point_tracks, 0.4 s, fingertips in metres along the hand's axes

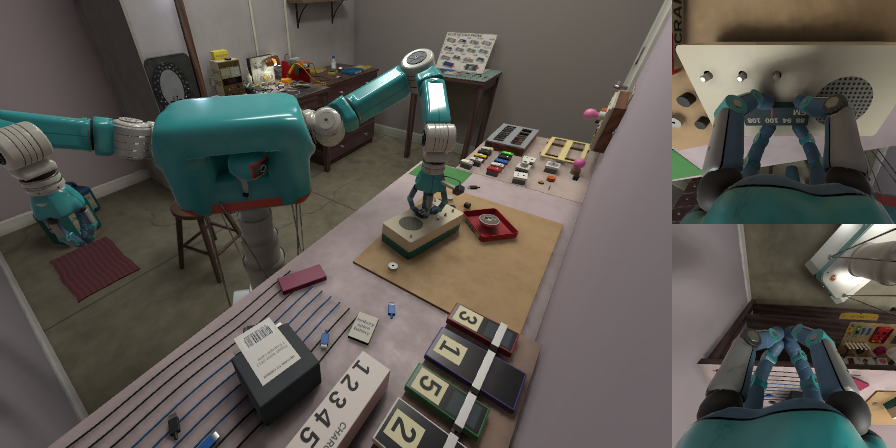R -551 33 677, 3 80 60, 99 -12 11, 5, tips 0 -9 124, 9 0 124, 0 9 123, -9 0 123. L 256 -40 895, 2 80 60, -17 59 -79, 33, tips 0 24 123, 24 0 122, 0 -23 123, -23 0 122. Base. Camera 598, -2 -80 -60
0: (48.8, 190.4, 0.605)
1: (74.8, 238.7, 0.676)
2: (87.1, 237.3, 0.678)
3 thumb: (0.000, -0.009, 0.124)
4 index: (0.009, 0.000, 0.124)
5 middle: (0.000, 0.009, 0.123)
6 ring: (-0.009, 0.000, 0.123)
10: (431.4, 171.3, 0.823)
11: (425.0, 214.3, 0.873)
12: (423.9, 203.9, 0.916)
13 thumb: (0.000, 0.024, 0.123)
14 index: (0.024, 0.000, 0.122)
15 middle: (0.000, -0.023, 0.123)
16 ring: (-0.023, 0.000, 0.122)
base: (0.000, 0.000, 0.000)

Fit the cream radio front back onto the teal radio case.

0: (48.7, 190.5, 0.605)
1: (74.9, 238.7, 0.676)
2: (86.9, 237.4, 0.678)
3 thumb: (0.000, -0.009, 0.123)
4 index: (0.010, 0.000, 0.123)
10: (431.3, 172.3, 0.824)
11: (424.9, 214.3, 0.878)
12: (424.0, 205.5, 0.914)
13 thumb: (0.000, 0.024, 0.122)
14 index: (0.023, 0.000, 0.122)
15 middle: (0.000, -0.022, 0.123)
